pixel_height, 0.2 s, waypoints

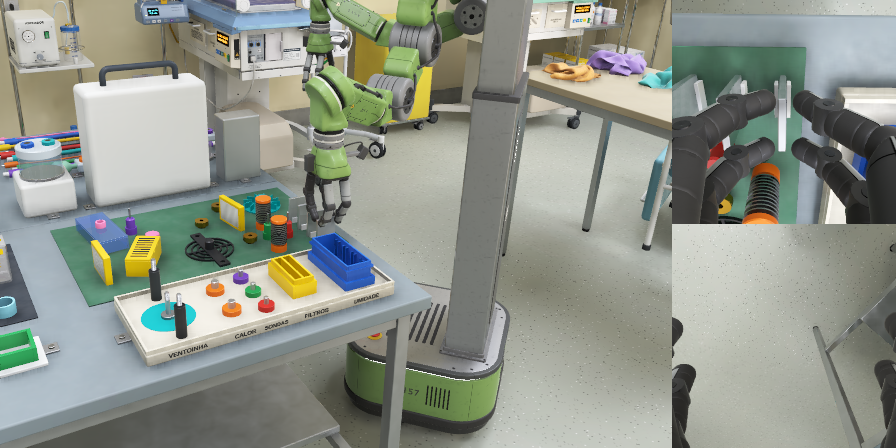R -35 533 2137, 0 100 0, -32 0 -95, 126, tips 18 -74 147, 18 74 147, -18 74 147, -18 -74 147. L -1 589 1281, 0 100 0, 50 0 -87, 10, tips 18 13 147, 18 -13 147, -18 -14 146, -18 14 147. Base. Camera 650, 1 43 90, 100 -3 0

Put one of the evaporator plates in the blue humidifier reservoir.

R318081118 L326215061500500500491t500494500i500505500m500504500r500494500 B500500500
